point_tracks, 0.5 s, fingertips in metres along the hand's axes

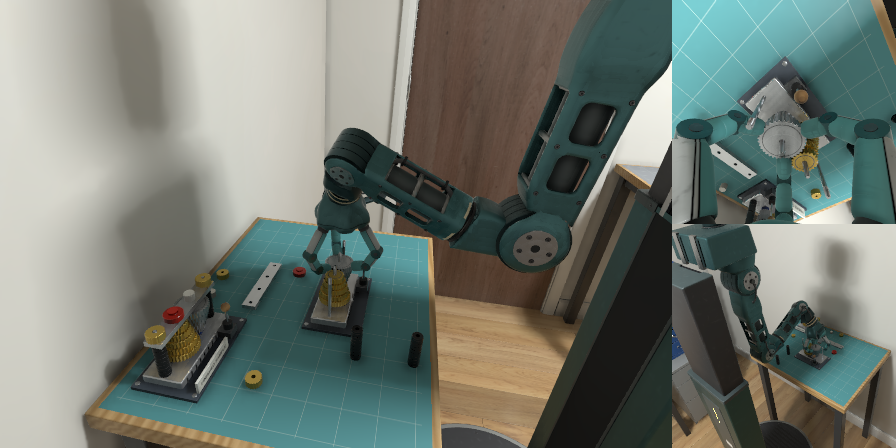R 8 79 693, -2 89 46, 15 46 -87, 45, tips 0 -32 138, 25 14 136, -27 16 137. Base. Camera 461, 3 -88 -47
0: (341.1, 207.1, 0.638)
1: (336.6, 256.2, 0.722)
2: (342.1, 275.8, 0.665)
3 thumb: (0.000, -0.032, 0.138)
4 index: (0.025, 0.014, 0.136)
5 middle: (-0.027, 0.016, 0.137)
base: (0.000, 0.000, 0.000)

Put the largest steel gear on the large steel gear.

0: (341.3, 202.1, 0.633)
1: (336.6, 251.7, 0.719)
2: (342.5, 271.9, 0.659)
3 thumb: (0.000, -0.033, 0.139)
4 index: (0.026, 0.016, 0.136)
5 middle: (-0.029, 0.017, 0.137)
